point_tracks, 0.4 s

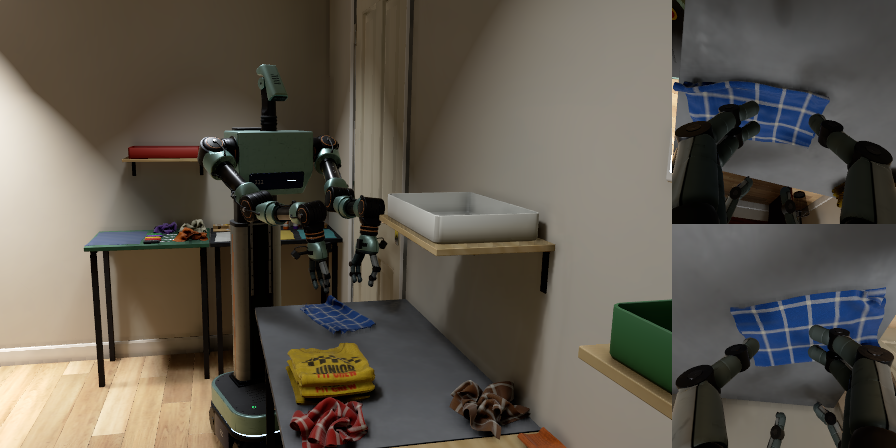R -42 194 1867, 14 97 19, -36 -13 93, 50, tips 0 -34 146, 12 33 146, -12 33 147. L 91 181 1938, -10 99 6, 60 11 -79, 50, tips 0 35 146, 12 -33 147, -12 -33 147. Base. Camera 1413, 1 -98 -18
0: (316.1, 247.9, 1.844)
1: (325.3, 287.5, 1.835)
2: (317.8, 282.3, 1.900)
3: (0.000, -0.034, 0.146)
4: (0.012, 0.033, 0.146)
5: (-0.012, 0.033, 0.147)
10: (366.8, 242.1, 1.931)
11: (370.1, 280.7, 1.910)
12: (356.2, 276.7, 1.966)
13: (0.000, 0.035, 0.146)
14: (0.012, -0.033, 0.147)
15: (-0.012, -0.033, 0.147)
base: (0.000, 0.000, 0.000)

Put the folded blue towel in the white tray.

0: (316.0, 252.5, 1.851)
1: (325.4, 291.9, 1.845)
2: (317.6, 286.0, 1.909)
3: (0.000, -0.035, 0.146)
5: (-0.012, 0.033, 0.146)
10: (364.9, 246.8, 1.934)
11: (366.9, 285.4, 1.916)
12: (353.5, 280.8, 1.972)
14: (0.012, -0.034, 0.147)
